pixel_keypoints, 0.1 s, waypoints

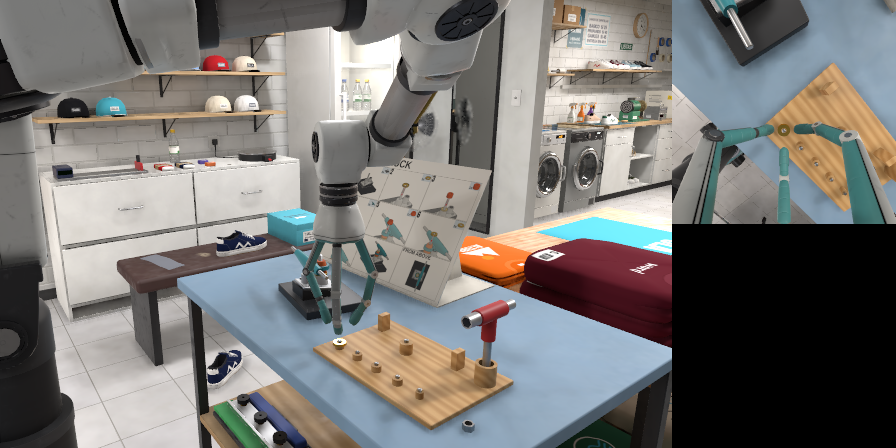R 6 161 882, 1 96 26, 82 15 -56, 35, tips 0 -24 199, 21 12 200, -21 12 199. Base. Camera 437, 0 -97 -25

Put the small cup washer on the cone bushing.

R502547501489643502517656499t500501500i500501500m500500500 B500500500
